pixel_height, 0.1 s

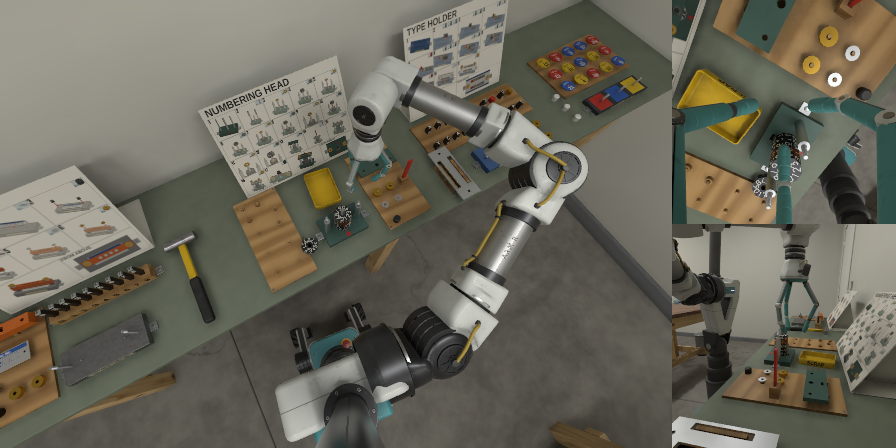R 68 723 417, 0 100 1, 48 1 -88, 60, tips 0 -37 199, 31 18 199, -31 18 199. Camera 867, 0 93 36, 100 0 0

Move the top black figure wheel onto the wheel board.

R348196144499500500501t500500501i501501501m499501501
